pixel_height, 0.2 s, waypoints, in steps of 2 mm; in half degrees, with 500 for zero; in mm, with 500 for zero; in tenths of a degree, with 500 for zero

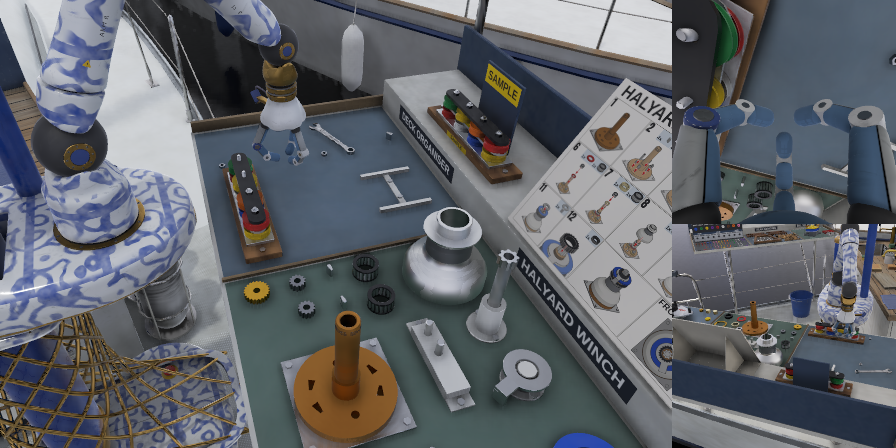R -102 636 936, 0 100 -1, 97 0 23, 23, tips 0 -20 132, 17 10 133, -17 10 133. Base. Camera 1577, 1 66 75, 100 -1 0

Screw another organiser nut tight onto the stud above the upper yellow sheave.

R293155466501446500499i500500500m500500500 B500500500
